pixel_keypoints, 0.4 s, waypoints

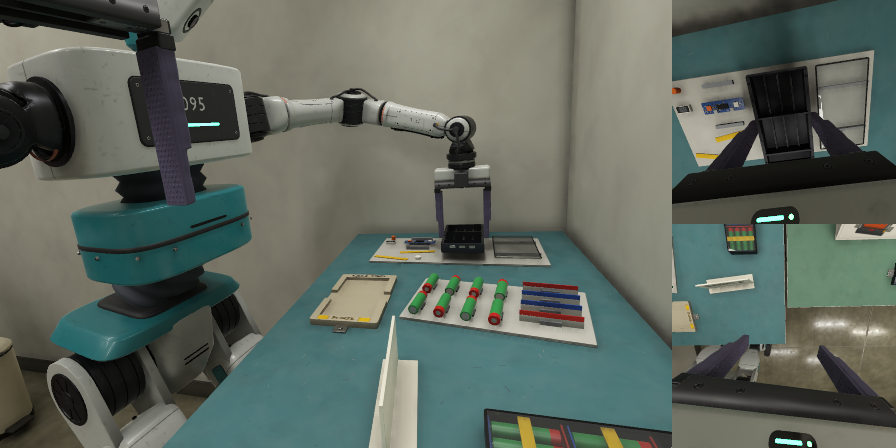R -162 -10 251, 10 97 23, -46 25 -85, 128. L 328 21 966, 11 97 23, 93 -2 -36, 97. Base. Camera 329, -10 -97 -23

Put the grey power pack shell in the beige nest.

R209182500 L587437392613513396565513396 B500500500
